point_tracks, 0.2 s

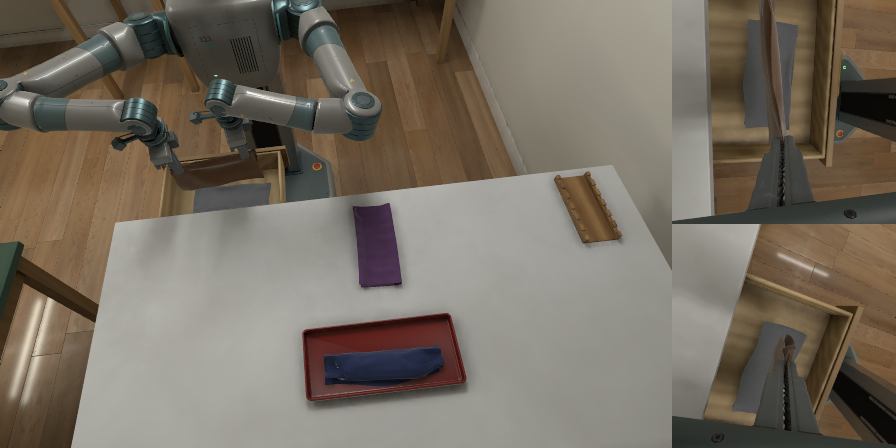R -466 -165 1243, 0 35 94, -29 -90 34, 3. L -275 -213 1259, 0 35 93, -28 -90 34, 3. Base. Camera 1934, -6 -51 -86
0: (161.3, 146.1, 1.131)
1: (177.8, 170.6, 1.239)
2: (176.5, 164.0, 1.247)
10: (234.0, 129.3, 1.147)
11: (242.3, 148.6, 1.263)
12: (244.0, 155.1, 1.255)
base: (0.000, 0.000, 0.000)

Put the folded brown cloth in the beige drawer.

0: (161.5, 140.4, 1.154)
1: (177.9, 163.6, 1.265)
2: (177.3, 157.8, 1.271)
10: (233.7, 128.5, 1.162)
11: (242.7, 146.9, 1.279)
12: (243.7, 153.4, 1.271)
